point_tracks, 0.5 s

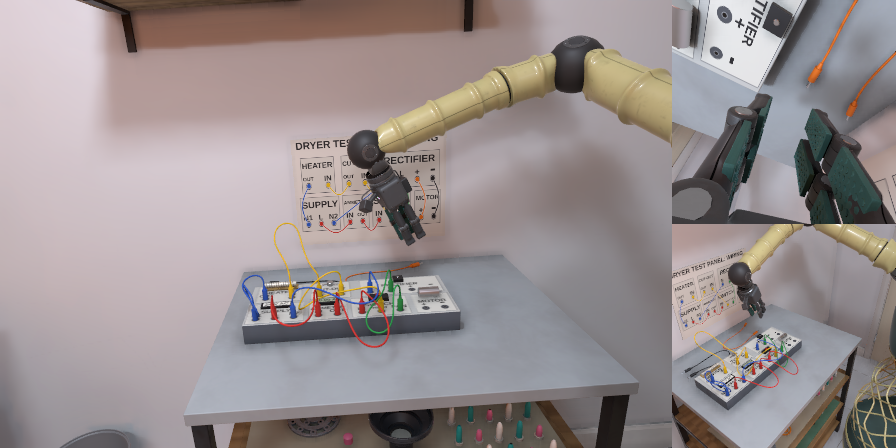R 179 18 1054, 48 80 36, -24 -27 93, 34. Camera 499, -6 -95 -30
0: (387.2, 189.6, 1.011)
1: (413.3, 233.8, 1.029)
2: (404.5, 227.5, 1.079)

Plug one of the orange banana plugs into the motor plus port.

0: (384.1, 219.5, 1.078)
1: (413.0, 258.2, 1.091)
2: (406.1, 250.9, 1.142)
